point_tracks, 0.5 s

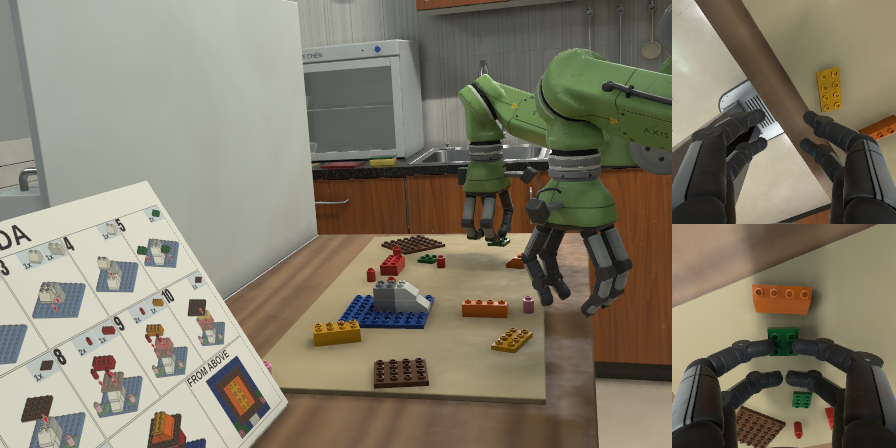R 280 30 1321, 8 97 21, -54 22 -81, 17, tips 18 -16 131, 18 16 131, -18 9 129, -18 -9 129. L 296 90 894, 7 98 21, -64 -11 76, 41, tips 18 28 146, 18 -28 147, -18 -27 146, -18 27 146. Base. Camera 366, -8 -98 -20
0: (485.7, 174.8, 1.296)
1: (491.8, 237.3, 1.336)
2: (484.4, 242.1, 1.306)
3: (0.018, -0.016, 0.131)
4: (0.018, 0.016, 0.131)
5: (-0.018, 0.009, 0.129)
6: (-0.018, -0.009, 0.129)
10: (573.7, 200.2, 0.870)
11: (552.9, 290.9, 0.917)
12: (596.5, 300.2, 0.871)
13: (0.018, 0.028, 0.146)
14: (0.018, -0.028, 0.147)
15: (-0.018, -0.027, 0.146)
16: (-0.018, 0.027, 0.146)
base: (0.000, 0.000, 0.000)

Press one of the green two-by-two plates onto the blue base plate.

0: (447.6, 186.7, 1.200)
1: (456.9, 255.5, 1.228)
2: (445.7, 257.7, 1.221)
3: (0.018, -0.013, 0.129)
4: (0.018, 0.010, 0.129)
10: (574.4, 201.3, 0.869)
11: (554.3, 292.4, 0.916)
12: (598.3, 301.3, 0.870)
15: (-0.018, -0.028, 0.146)
16: (-0.018, 0.028, 0.146)
